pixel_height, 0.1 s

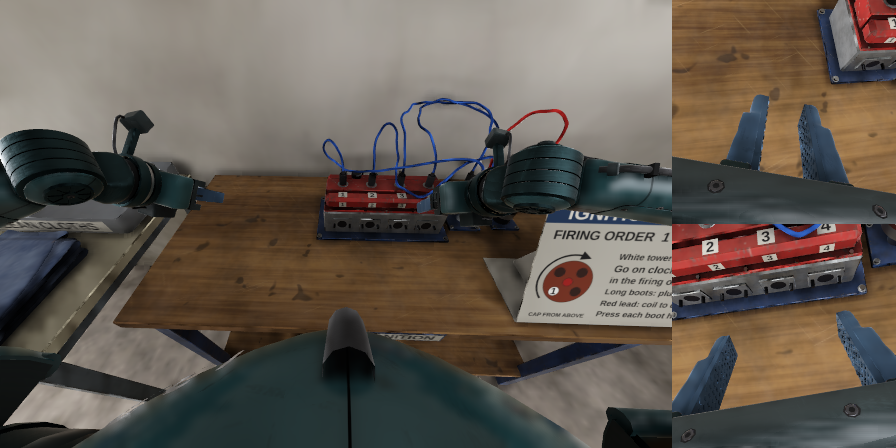R 219 307 340, -3 77 64, 100 0 5, 80. L -247 279 342, 22 71 67, 95 1 -32, 25. Base. Head 2 47. Camera 571, 0 73 69, 100 0 0

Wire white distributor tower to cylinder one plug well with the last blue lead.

R457211264500503500500 L209194292500500500500
